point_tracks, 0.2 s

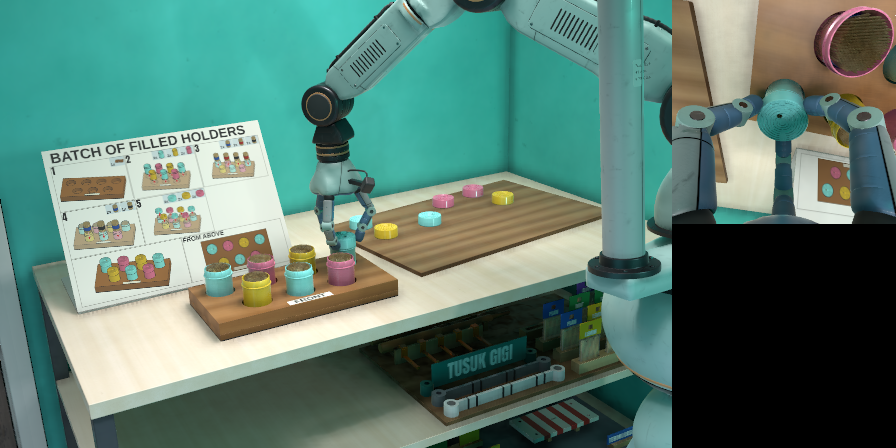R 10 24 1522, 9 94 32, -98 14 -12, 44, tips 0 -31 146, 25 15 146, -26 14 146. Base. Camera 602, -5 -94 -33
0: (334.1, 173.5, 1.484)
1: (357.1, 233.7, 1.526)
2: (323.3, 238.6, 1.518)
3: (0.000, -0.031, 0.146)
4: (0.025, 0.015, 0.146)
5: (-0.026, 0.014, 0.146)
base: (0.000, 0.000, 0.000)

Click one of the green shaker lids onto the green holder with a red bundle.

0: (334.3, 173.7, 1.483)
1: (353.5, 234.4, 1.524)
2: (327.5, 238.2, 1.518)
3: (0.000, -0.018, 0.142)
4: (0.009, 0.005, 0.140)
5: (-0.009, 0.005, 0.140)
